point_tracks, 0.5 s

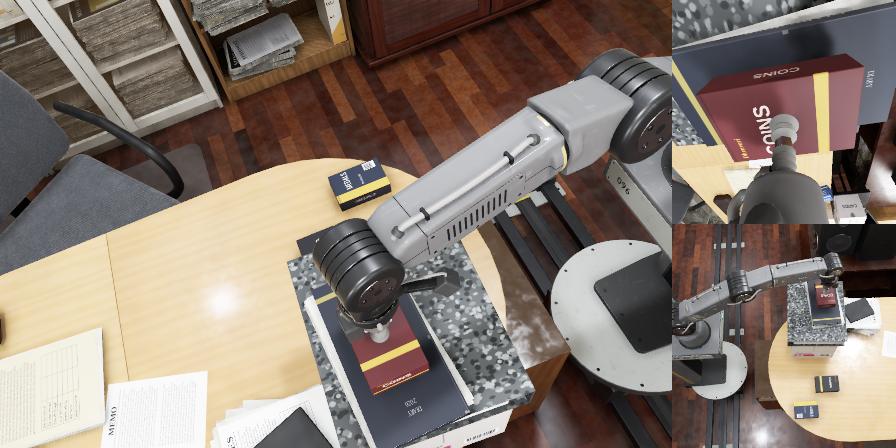R 57 142 745, 17 51 84, 41 74 -53, 0. Camera 1811, -17 -50 -85
0: (367.0, 295.4, 0.644)
1: (375.3, 326.0, 0.750)
2: (382.3, 339.0, 0.740)

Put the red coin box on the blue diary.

0: (369.4, 302.5, 0.663)
1: (377.3, 331.3, 0.770)
2: (384.1, 344.0, 0.759)
